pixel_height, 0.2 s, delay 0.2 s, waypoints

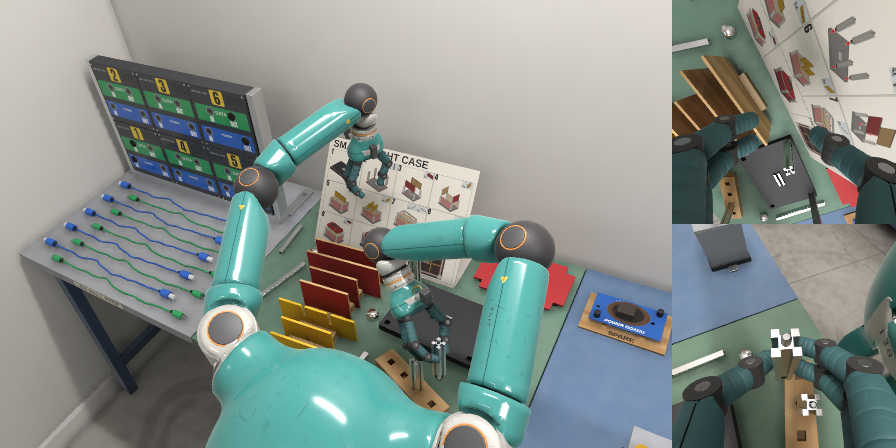R 84 963 714, 39 70 -60, -81 -5 -58, 12, tips 0 -14 145, 12 16 146, -12 15 146. L -23 874 1152, 0 100 0, 87 0 50, 45, tips 0 32 145, 12 -30 146, -12 -30 146. Base. Camera 1124, -8 65 76, 99 12 0

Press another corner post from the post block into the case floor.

R459328155500477499488t500533479i500471485m500474487 L369184250500501500501t500500500i500500500m500500500 B500500500
